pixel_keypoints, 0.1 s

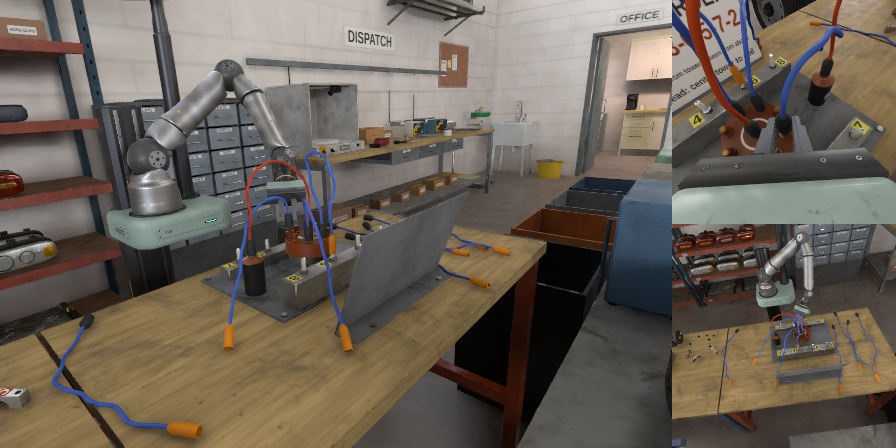R -130 -14 1086, 13 82 -56, -99 8 -12, 21. Base. Camera 444, -5 -96 -29

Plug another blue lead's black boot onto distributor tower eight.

R450442500456491499449492501 B500500500
